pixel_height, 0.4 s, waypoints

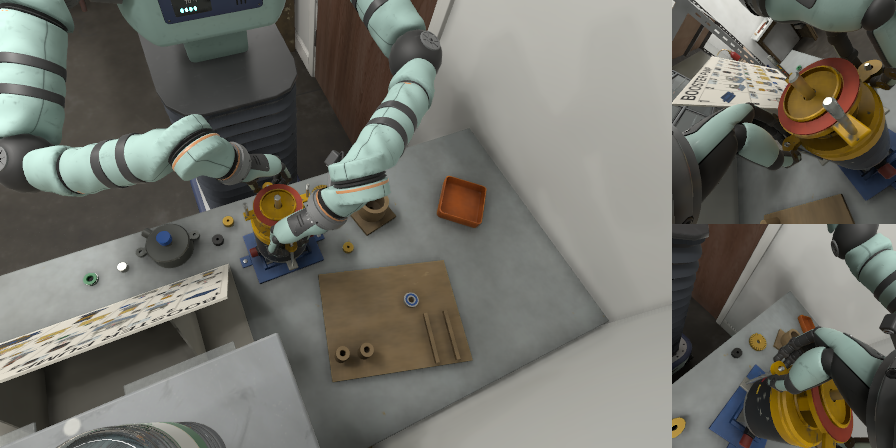R -78 606 377, 0 100 0, 92 0 40, 17, tips 12 25 105, 20 54 105, 5 54 106. L -27 606 261, -1 100 0, 92 1 40, 17, tips 13 -25 105, 20 -54 106, 6 -54 106. Base. Camera 760, 7 89 45, 100 -8 0

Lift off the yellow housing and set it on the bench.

R266187154500500500483t504530486i497486495m499486493 L291245155500499500483t503471487i498515494m499514494 B500500500
